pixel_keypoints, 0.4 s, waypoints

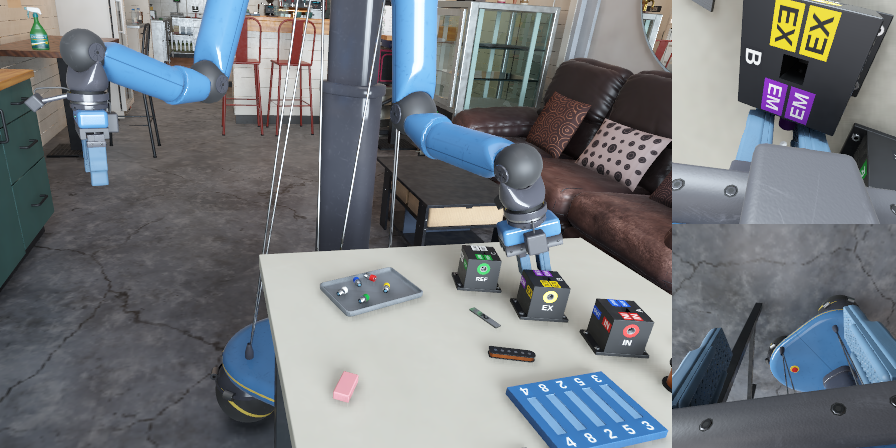R -467 -101 964, -7 94 35, -51 -33 79, 94. L 364 102 899, 29 88 37, -96 25 14, 20. Base. Camera 463, 6 -92 -40

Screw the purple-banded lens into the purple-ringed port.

R255328500 L683490497684581497703574498 B500500501
